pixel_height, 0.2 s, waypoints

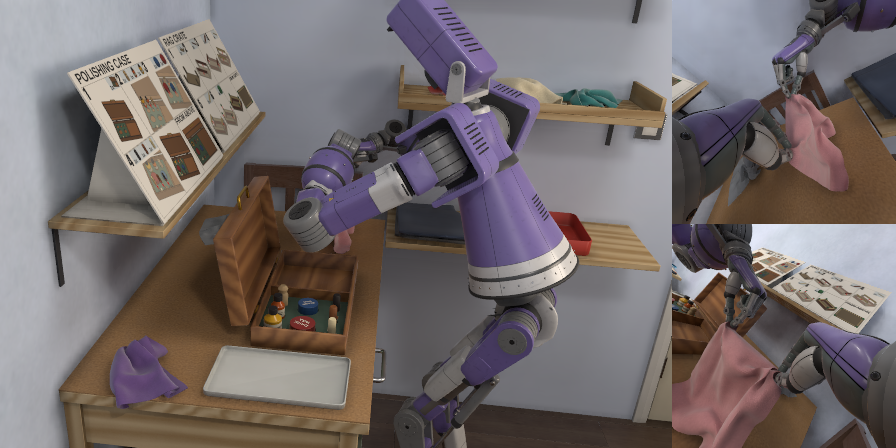R 47 640 1882, -49 82 -30, -71 -57 -42, 0, tips 15 41 123, 16 55 124, 7 45 62, -10 43 56. L 28 639 1720, -4 98 18, 22 18 -96, 0, tips 16 -40 123, 19 -54 124, 6 -45 63, -10 -43 56. Base. Camera 826, 2 39 92, 100 -5 0

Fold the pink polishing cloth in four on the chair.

R334176171503500496500t502516493i503486494m500500500r500500500 L328195172499497501500t502485494i500516493m500501501r500501501 B500500500
